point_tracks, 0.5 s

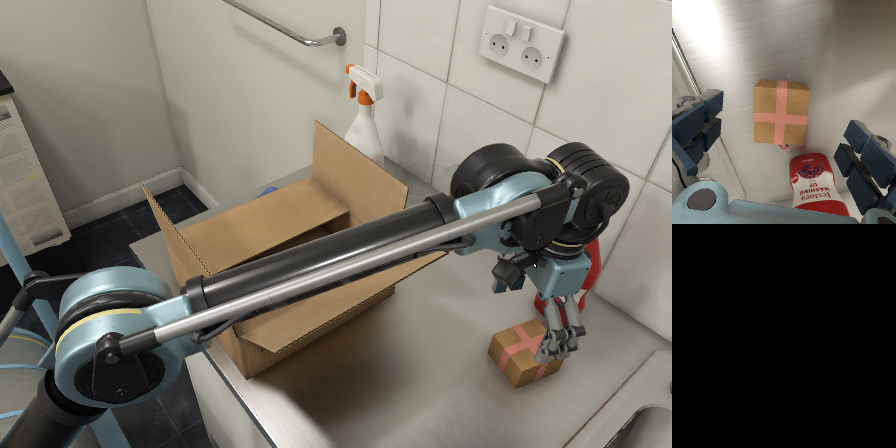R 284 145 788, -1 76 65, -23 -64 74, 120. Camera 733, 1 -75 -66
0: (548.7, 263.2, 0.710)
1: (551.2, 359.5, 0.737)
2: (504.5, 286.4, 0.840)

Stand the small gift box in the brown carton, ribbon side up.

0: (551.0, 282.0, 0.735)
1: (557.7, 373.3, 0.763)
2: (503.8, 302.4, 0.863)
